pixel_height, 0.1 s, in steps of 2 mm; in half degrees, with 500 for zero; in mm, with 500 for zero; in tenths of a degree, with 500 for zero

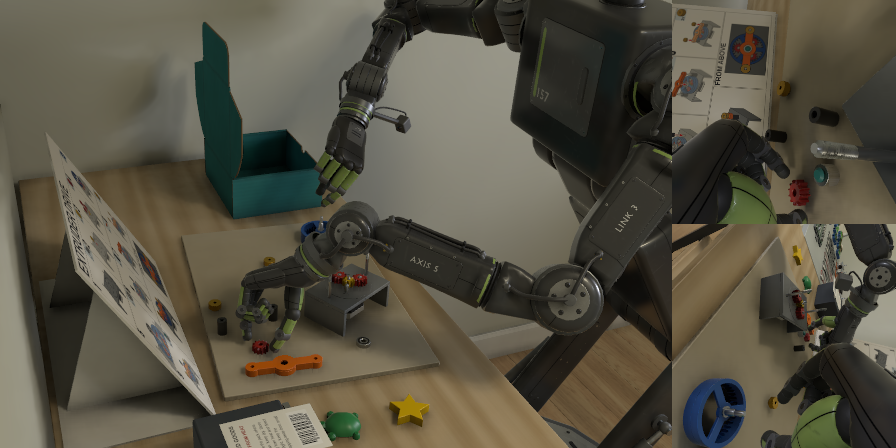R 8 625 1265, -53 84 -11, 20 0 -98, 16, tips 15 25 125, 15 69 126, 6 44 74, -10 40 66, -21 39 59. L -77 698 931, -21 90 -38, 87 -1 -50, 19, tips 15 -23 125, 15 -71 125, 6 -44 75, -10 -40 66, -21 -39 60. Base. Camera 1529, 2 48 88, 100 -5 0

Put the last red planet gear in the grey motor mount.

R324193452500500500501t500499500i499500500m500500500r500500499l500500500 L261340413500500500501t500500500i500500500m500500500r500500499l500500500 B500500500
